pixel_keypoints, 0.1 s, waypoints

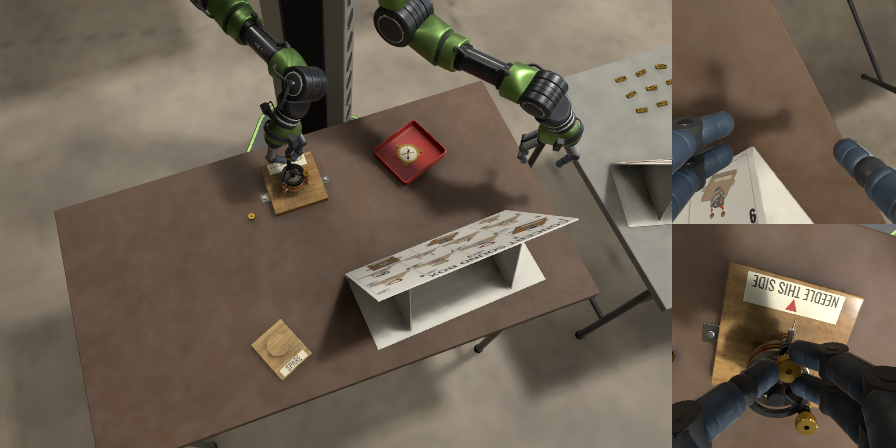R -119 -164 1411, 1 40 92, 77 -58 25, 6, tips 0 -12 145, 12 11 147, -12 11 147. L 486 -154 1367, 1 40 92, 96 24 -11, 64, tips 0 41 145, 12 -40 147, -12 -41 147. Base. Camera 1341, -1 -40 -92

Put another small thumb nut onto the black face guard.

R446362507448404507453398506t500507497i500494497m500494498 L722360500724408500686395500t500500500i500500500m500500500 B500500500
